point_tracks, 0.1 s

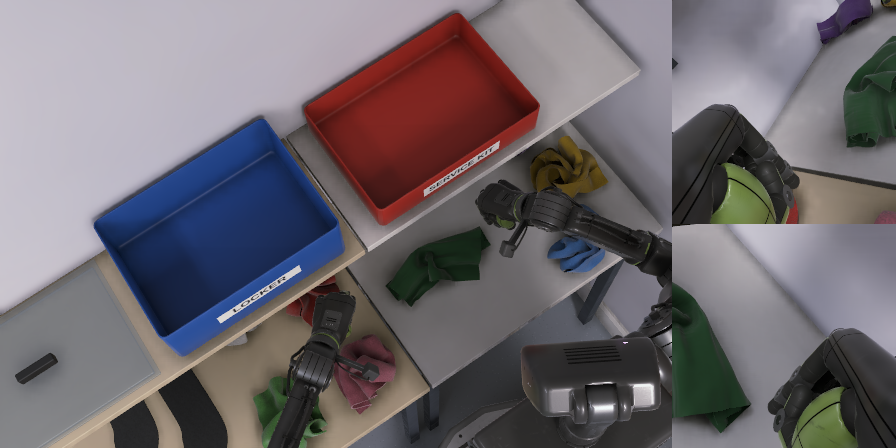R 320 -9 1962, 6 34 94, -76 -60 27, 0, tips 21 44 80, 18 47 124, 7 44 74, -10 40 66, -22 38 60. L 28 175 1915, 18 3 98, -19 98 1, 0, tips 21 -44 81, 17 -48 125, 6 -43 74, -10 -40 66, -23 -39 60. Base. Camera 1932, -10 -37 -92
0: (495.2, 197.7, 1.849)
1: (493.6, 221.7, 1.959)
2: (485.9, 215.9, 1.964)
3: (0.021, 0.044, 0.080)
4: (0.018, 0.047, 0.124)
5: (0.007, 0.044, 0.074)
6: (-0.010, 0.040, 0.066)
7: (-0.022, 0.038, 0.060)
10: (338.4, 313.7, 1.797)
11: (348.1, 314.7, 1.915)
12: (350.0, 304.9, 1.915)
13: (0.021, -0.044, 0.081)
14: (0.017, -0.048, 0.125)
15: (0.006, -0.043, 0.074)
16: (-0.010, -0.040, 0.066)
17: (-0.023, -0.039, 0.060)
base: (0.000, 0.000, 0.000)

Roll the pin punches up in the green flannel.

0: (493.4, 208.0, 1.849)
1: (491.0, 230.7, 1.960)
2: (483.2, 224.9, 1.965)
4: (0.018, 0.048, 0.125)
6: (-0.010, 0.039, 0.066)
10: (350.6, 309.9, 1.803)
11: (358.1, 313.8, 1.920)
12: (359.3, 303.9, 1.922)
13: (0.021, -0.044, 0.080)
14: (0.017, -0.049, 0.125)
17: (-0.022, -0.038, 0.060)
